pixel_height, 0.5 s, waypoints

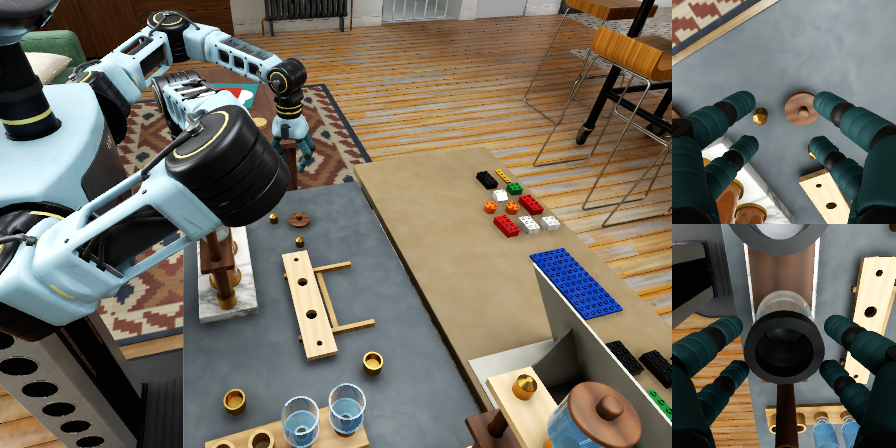R -234 498 604, 1 100 -1, 97 -1 25, 54, tips 19 -35 131, 19 35 131, -19 35 131, -19 -35 131. L -101 580 887, 0 100 0, 98 0 -21, 38, tips 18 27 131, 19 -27 131, -19 -27 131, -19 28 131. Base. Camera 731, 1 67 75, 100 -2 0

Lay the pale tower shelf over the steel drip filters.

R208182291500500500501t500499500i500500500m500502500r500499500 L291161151500500500501t500500500i500500500m500500500r500500500 B500500500
